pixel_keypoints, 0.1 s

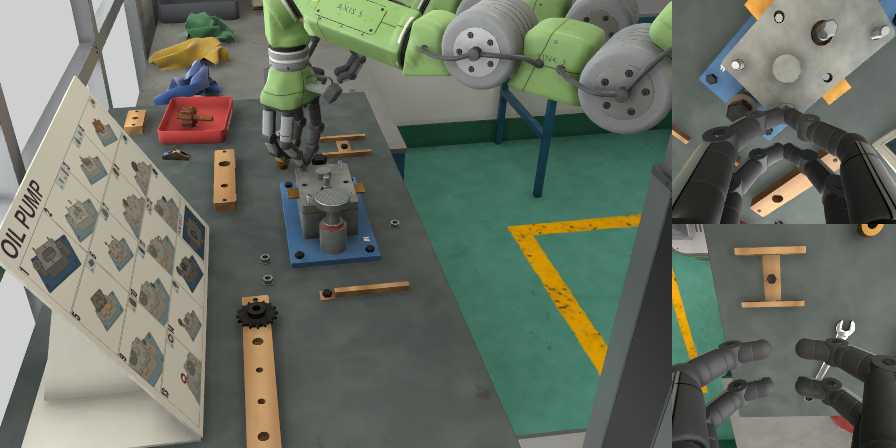R -10 -272 1339, 1 84 54, -99 8 -11, 18, tips 18 -17 131, 18 17 130, -18 17 130, -18 -17 130. L -66 -111 1126, 2 84 54, -60 44 -67, 0, tips 19 6 146, 18 -7 147, -18 -5 146, -18 5 147. Base. Camera 606, -2 -84 -54

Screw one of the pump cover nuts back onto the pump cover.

R492192500504284500482286500t500500500i500499500m500500500r500500500 L457290505455399506465394502t500484492i500526485m500524486r500476486 B500500500
